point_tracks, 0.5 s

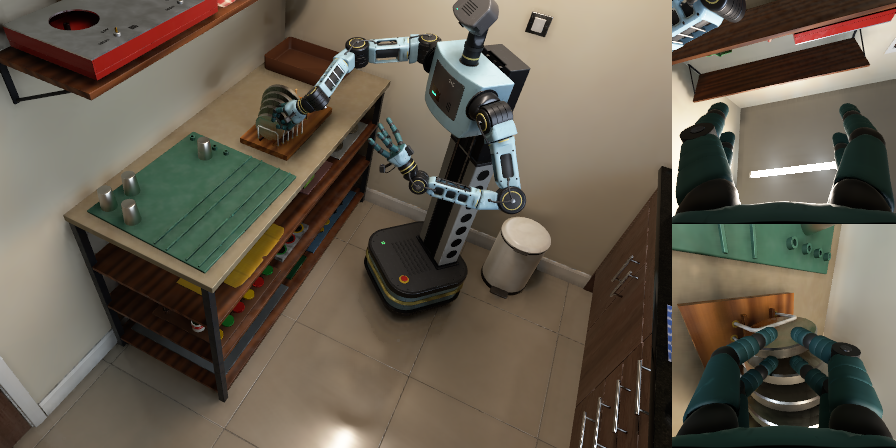R -221 -401 1948, -70 22 68, -56 -75 -34, 13, tips 19 -14 131, 19 15 131, -19 14 131, -19 -15 131. L 147 -306 1657, -62 -75 -25, -31 52 -80, 112, tips 19 66 131, 19 -66 131, -19 -66 131, -19 66 131. Base. Camera 2128, 10 -69 -72
0: (298.2, 108.0, 1.867)
1: (280.5, 123.1, 1.953)
2: (275.4, 116.1, 1.942)
3: (0.019, -0.014, 0.131)
4: (0.019, 0.015, 0.131)
5: (-0.019, 0.014, 0.131)
6: (-0.019, -0.015, 0.131)
10: (400.9, 158.5, 1.687)
11: (374.8, 137.8, 1.604)
12: (384.2, 122.9, 1.709)
13: (0.019, 0.066, 0.131)
14: (0.019, -0.066, 0.131)
15: (-0.019, -0.066, 0.131)
16: (-0.019, 0.066, 0.131)
base: (0.000, 0.000, 0.000)

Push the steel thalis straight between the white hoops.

0: (297.0, 109.4, 1.860)
1: (279.4, 124.5, 1.947)
2: (274.2, 117.5, 1.935)
10: (400.8, 158.4, 1.687)
11: (374.8, 137.8, 1.604)
12: (384.1, 122.9, 1.709)
